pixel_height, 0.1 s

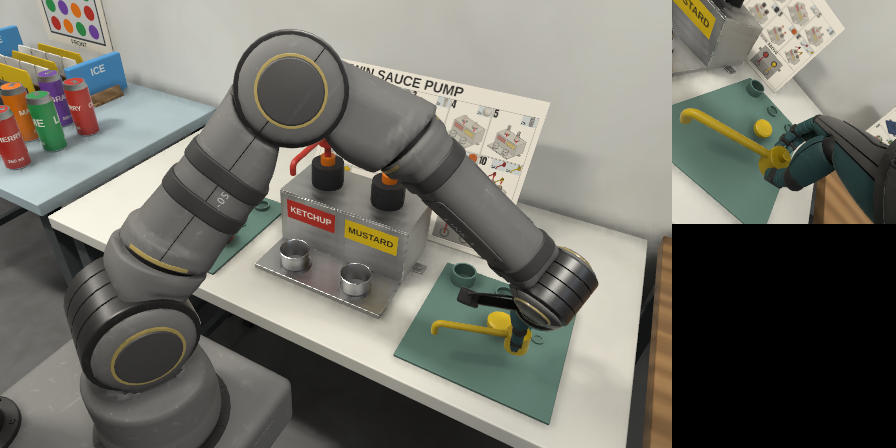R 261 530 460, 0 100 0, 48 0 88, 25, tips 13 20 104, 20 58 105, 5 58 105. Base. Camera 616, 1 60 80, 100 -2 0

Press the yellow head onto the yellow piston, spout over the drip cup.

R498296118499476501485t501514496i499492498m500495498
